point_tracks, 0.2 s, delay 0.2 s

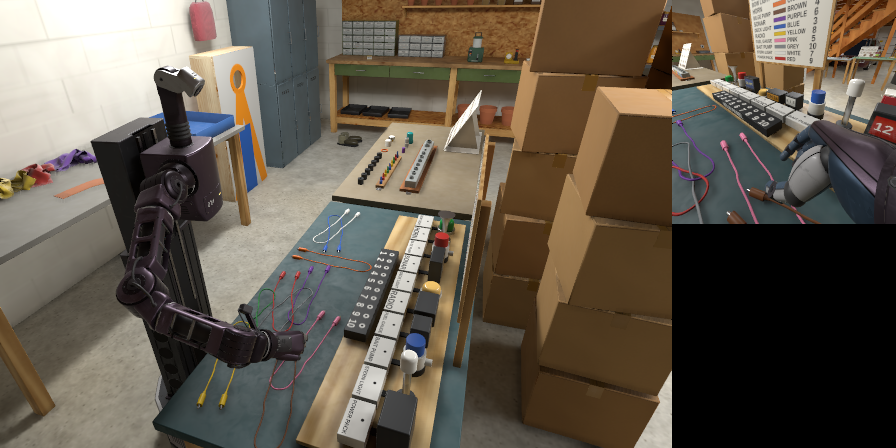R -105 283 985, -3 34 94, 100 -5 5, 18, tips 13 18 104, 12 61 105, 5 36 63, -9 34 55, -18 33 50. Base. Camera 838, -2 -87 -50
0: (287.4, 336.3, 0.873)
1: (283.4, 340.9, 0.984)
2: (299.1, 339.8, 0.986)
3: (0.013, 0.018, 0.104)
4: (0.012, 0.061, 0.105)
5: (0.005, 0.036, 0.063)
6: (-0.009, 0.034, 0.055)
7: (-0.018, 0.033, 0.050)
base: (0.000, 0.000, 0.000)

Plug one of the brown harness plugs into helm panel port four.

0: (289.8, 344.4, 0.910)
1: (287.3, 347.8, 1.022)
2: (299.7, 347.0, 1.023)
3: (0.013, 0.022, 0.104)
4: (0.012, 0.058, 0.105)
5: (0.005, 0.036, 0.061)
6: (-0.009, 0.034, 0.056)
7: (-0.018, 0.034, 0.050)
